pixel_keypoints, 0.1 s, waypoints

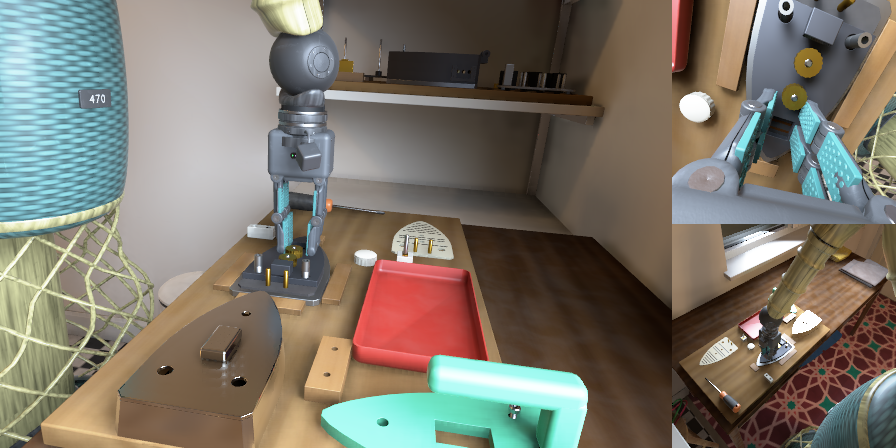R -51 17 654, -5 95 30, -99 -8 9, 27. Camera 280, 5 -95 -31

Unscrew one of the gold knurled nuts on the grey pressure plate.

R462393465475528466445523468
